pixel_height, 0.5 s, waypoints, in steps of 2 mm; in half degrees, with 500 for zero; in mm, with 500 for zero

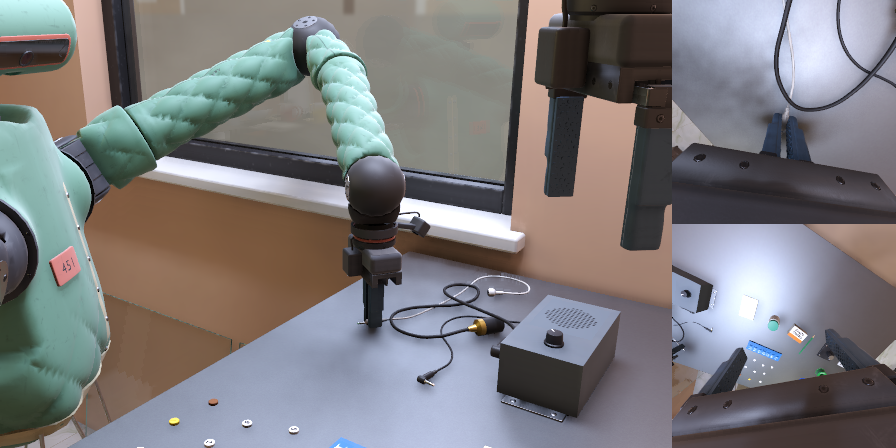R 175 122 434, 0 100 0, 9 0 -100, 110. L 56 448 939, 0 100 0, 30 0 -95, 8. Camera 1361, 0 30 95, 100 0 0

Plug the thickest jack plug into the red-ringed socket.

R595201620500500500500 L370315458500492500492
